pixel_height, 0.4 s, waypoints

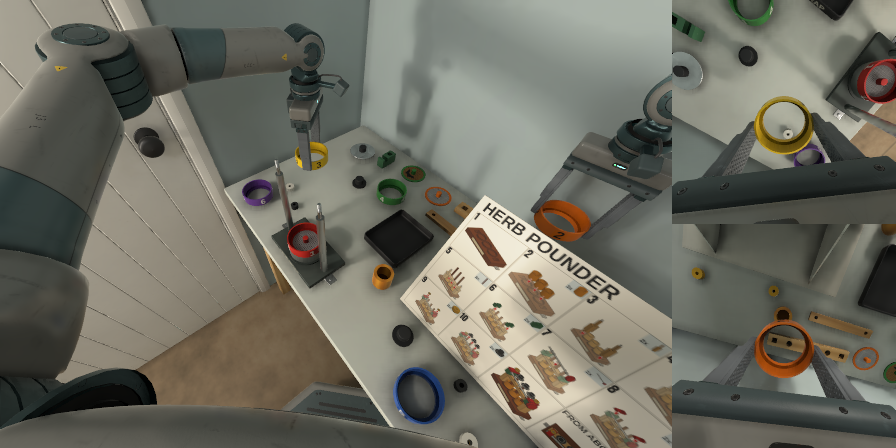R 467 435 351, 1 100 0, -71 1 70, 88. L -68 471 608, 0 100 0, -19 0 -98, 89. Base. Head 8 52. Camera 623, 0 79 61, 100 0 0

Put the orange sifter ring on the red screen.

R509188201501483500495 L311153152500500500495 B500500500
